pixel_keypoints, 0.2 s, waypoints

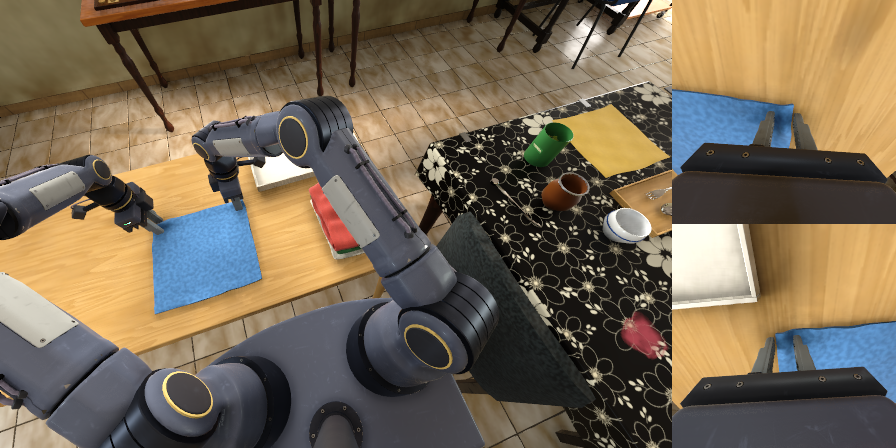R -279 -63 843, -5 53 85, 35 81 -48, 26. L -481 3 806, 14 46 88, -34 -81 48, 27. Base. Camera 726, 0 -48 -88

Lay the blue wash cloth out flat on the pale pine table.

R390421503398452505402475500 L288463503321486505322510500 B500500500
